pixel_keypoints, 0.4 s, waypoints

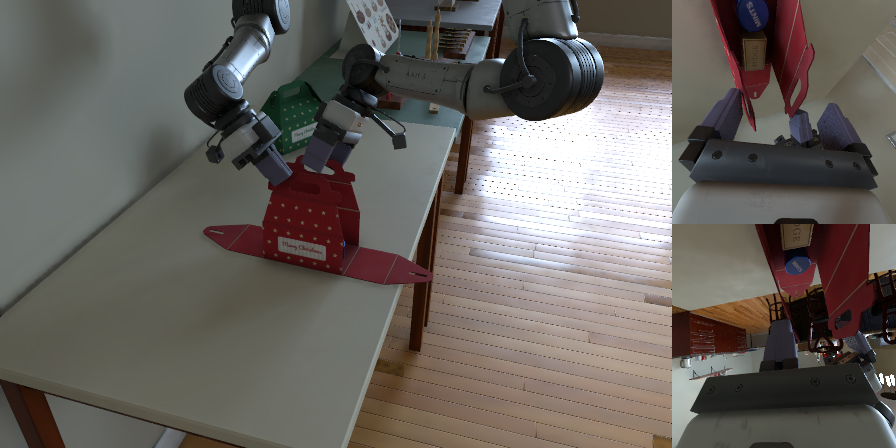R -98 -85 1016, 61 76 23, 33 -51 79, 0. L -21 -108 1027, -45 86 22, -30 9 -95, 94. Base. Camera 1452, 0 -84 -54

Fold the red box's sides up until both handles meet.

R398343500 L512334479478433527493417485
